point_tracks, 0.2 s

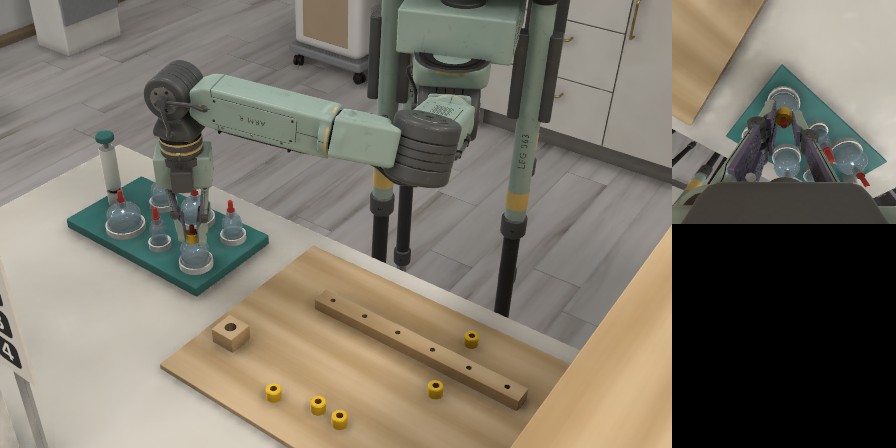R -230 9 1347, 0 81 58, -100 4 -5, 19. Camera 883, 0 -81 -58
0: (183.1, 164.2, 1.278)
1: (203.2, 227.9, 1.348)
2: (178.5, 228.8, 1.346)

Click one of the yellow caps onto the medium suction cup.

0: (182.9, 161.2, 1.275)
1: (196.9, 225.5, 1.345)
2: (184.3, 225.9, 1.344)
